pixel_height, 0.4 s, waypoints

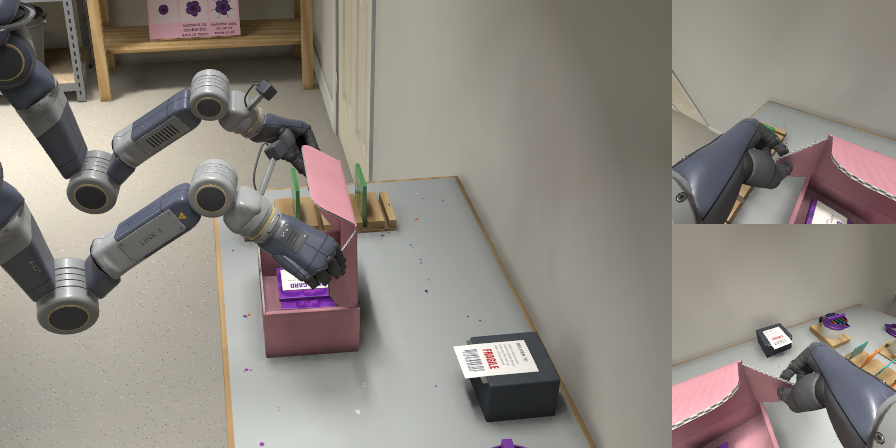R -4 848 1242, 37 82 44, 78 -1 -63, 0, tips 11 43 123, 17 54 126, 6 45 63, -10 41 57, -22 41 52. L -43 850 1550, 46 82 -34, -60 0 -80, 0, tips 14 -42 123, 19 -54 126, 7 -44 63, -10 -41 57, -21 -40 52. Base. Camera 1041, 0 53 85, 100 0 0

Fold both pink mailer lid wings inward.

R321259189501527499501t510513495i503480491m500500500r500502499l500501499 L306183189500473499500t504487496i501519492m500499500r499499499l500499499 B500500500
